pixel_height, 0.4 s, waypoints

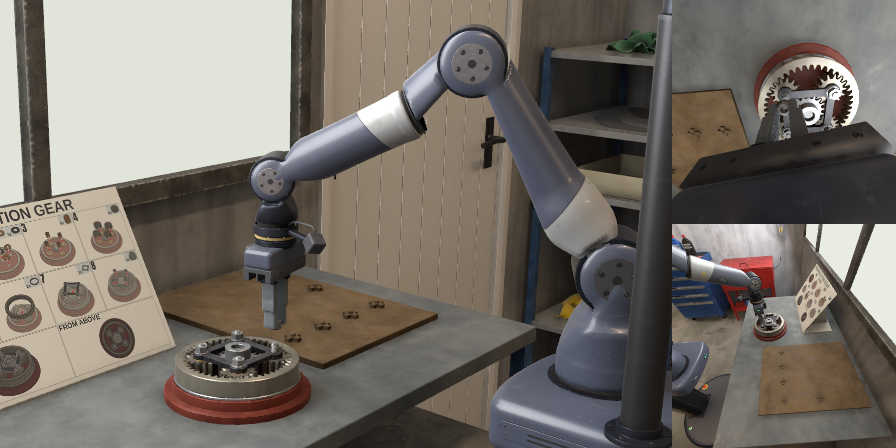R -81 551 1551, 1 100 -1, -45 0 -90, 16. Base. Camera 673, 1 25 97, 100 -2 0

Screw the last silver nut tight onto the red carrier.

R274327108500491500484 B500500500
